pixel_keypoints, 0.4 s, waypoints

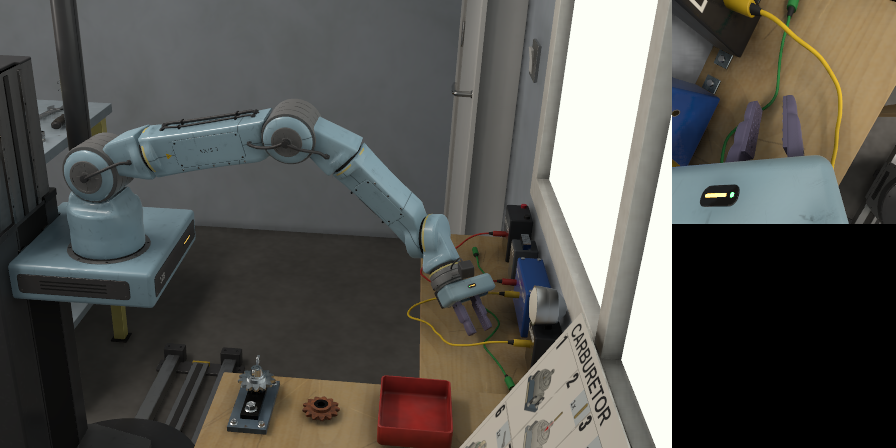R 250 190 1441, 38 86 -33, -86 20 -46, 26. Base. Camera 799, 2 -91 -42

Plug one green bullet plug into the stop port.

R609565493647647493627657493 B500500500
